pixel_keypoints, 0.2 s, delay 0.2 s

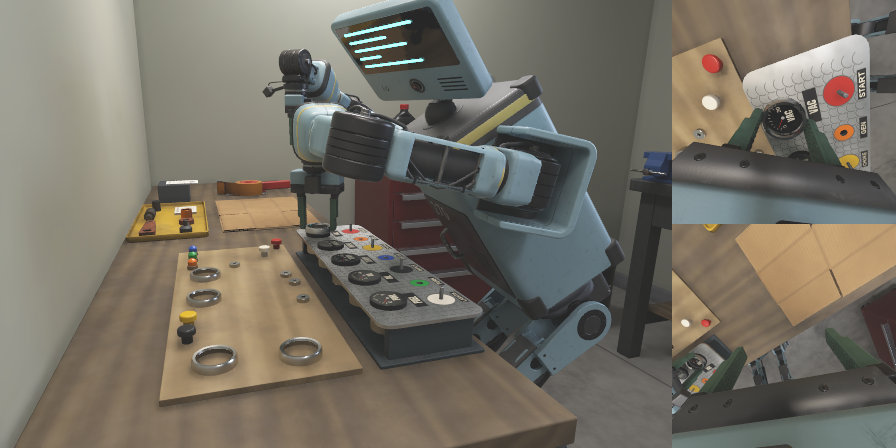R -111 -242 1317, 0 97 24, 7 -24 97, 110. L -40 0 1037, 1 97 24, 97 5 -24, 59. Base. Camera 1152, 0 -97 -24

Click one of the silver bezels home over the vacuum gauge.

L480430504495510505468507502 B500500500
